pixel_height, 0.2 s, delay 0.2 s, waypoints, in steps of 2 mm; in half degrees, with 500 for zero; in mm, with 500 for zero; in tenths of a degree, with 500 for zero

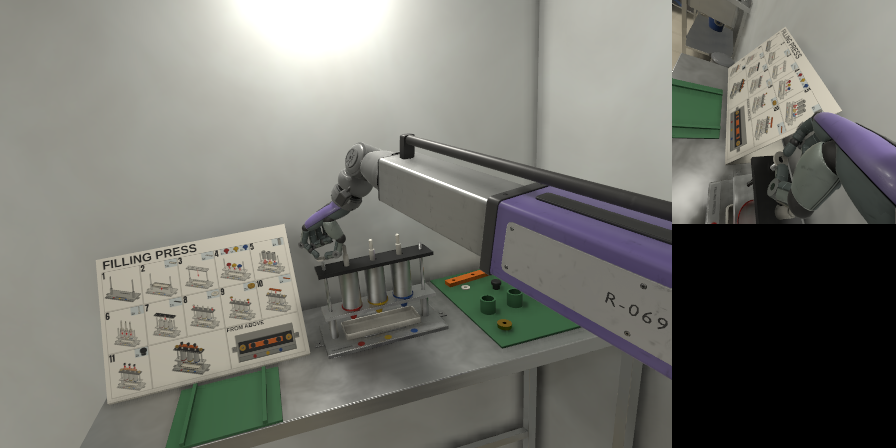R -71 304 741, -4 100 -7, -90 -1 43, 0, tips 18 34 104, 19 62 105, 7 33 73, -8 29 67, -17 31 59. Base. Camera 1366, -4 29 96, 99 14 0

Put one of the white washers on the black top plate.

R323259531509500505500t500503498i501495498m500500500r500500498l501500501 B501500500
